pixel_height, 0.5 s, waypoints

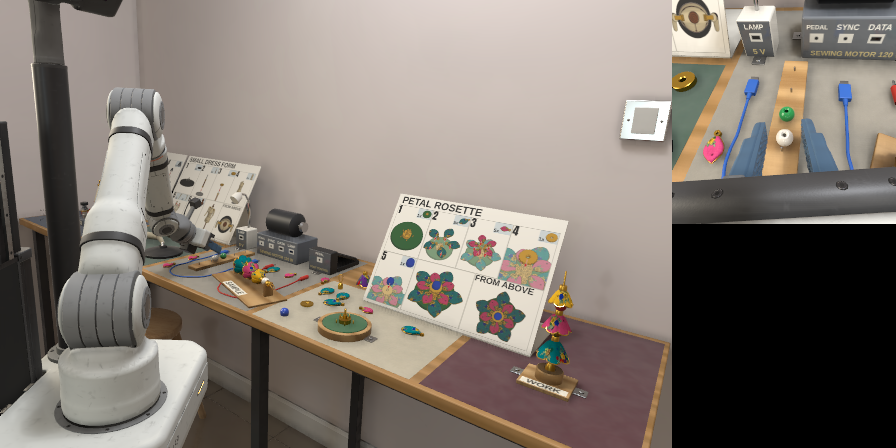R -354 420 1382, 38 55 75, 89 0 -45, 33. Base. Camera 475, 1 23 97, 100 -5 0

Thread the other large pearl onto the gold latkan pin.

R214255027500500500501 B500500500
